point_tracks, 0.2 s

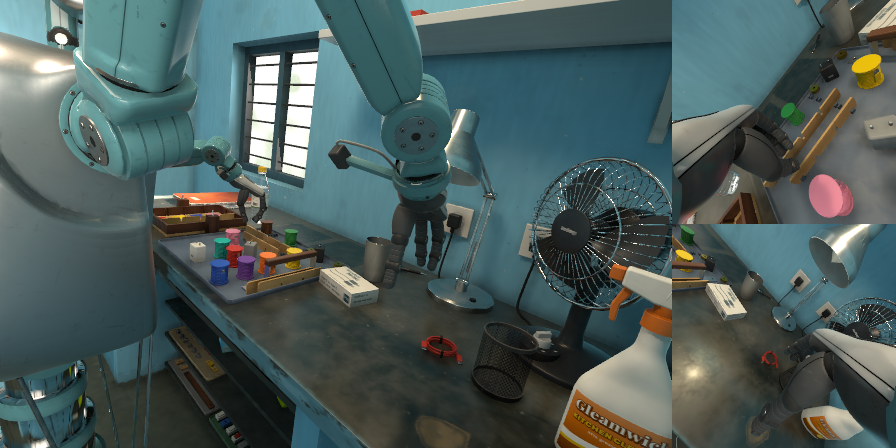R 103 63 485, -13 96 25, 60 -13 79, 96, tips 15 -12 123, 21 106 124, 4 106 125. L -262 -18 1058, -13 95 28, -86 4 -51, 15, tips 15 -32 124, 21 -62 125, 4 -62 125. Base. Camera 376, 13 -96 -25
0: (425.4, 184.0, 0.454)
1: (389.0, 278.5, 0.439)
2: (424.6, 259.4, 0.531)
3: (0.015, -0.012, 0.123)
4: (0.021, 0.106, 0.124)
5: (0.004, 0.106, 0.125)
10: (252.2, 178.6, 1.025)
11: (244.1, 217.3, 1.049)
12: (255.4, 217.0, 1.067)
13: (0.015, -0.032, 0.124)
14: (0.021, -0.062, 0.125)
15: (0.004, -0.062, 0.125)
base: (0.000, 0.000, 0.000)

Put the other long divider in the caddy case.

0: (425.5, 184.0, 0.454)
1: (389.0, 278.6, 0.439)
2: (424.6, 259.4, 0.530)
10: (265.5, 181.6, 1.022)
11: (257.4, 220.7, 1.043)
12: (267.8, 219.8, 1.066)
13: (0.015, -0.031, 0.124)
